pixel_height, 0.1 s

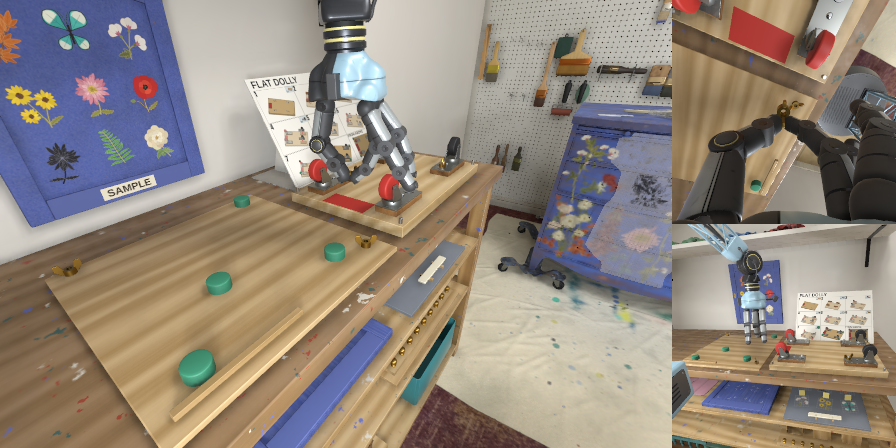R 18 178 507, 3 100 0, 94 -3 -34, 0, tips 0 -13 175, 30 94 176, 0 8 178, -30 103 174. Base. Camera 321, -2 48 88, 100 4 0

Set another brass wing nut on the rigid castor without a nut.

R358153151500491498500t500510495i500500500m500483491r500505497 B500500500
